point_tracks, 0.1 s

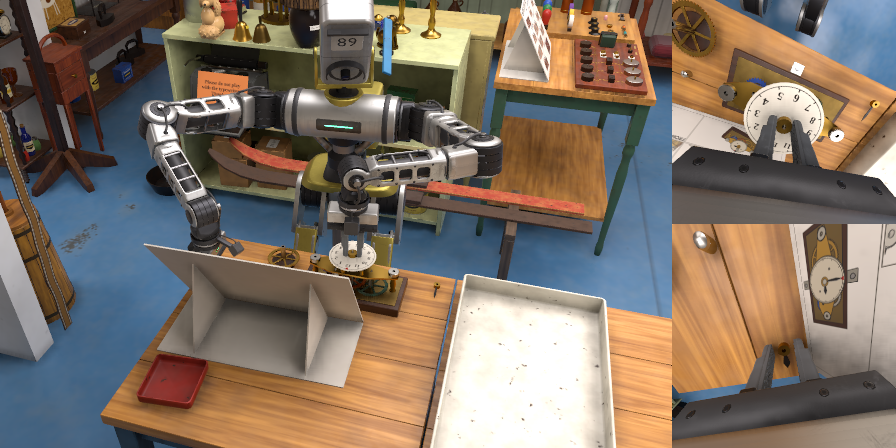R -299 141 1553, 0 81 59, -24 58 -78, 28. L 38 61 1471, 0 81 59, 99 6 -9, 21. Base. Camera 1049, 0 -80 -59
0: (206.2, 242.2, 1.482)
1: (216.0, 274.7, 1.572)
2: (208.3, 287.4, 1.534)
10: (352.3, 206.8, 1.399)
11: (360.5, 250.1, 1.469)
12: (342.9, 248.9, 1.472)
base: (0.000, 0.000, 0.000)

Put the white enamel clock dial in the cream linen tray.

0: (206.2, 242.1, 1.482)
1: (216.0, 274.6, 1.572)
2: (208.3, 287.3, 1.534)
10: (355.9, 193.4, 1.376)
11: (359.5, 237.7, 1.446)
12: (350.7, 237.1, 1.448)
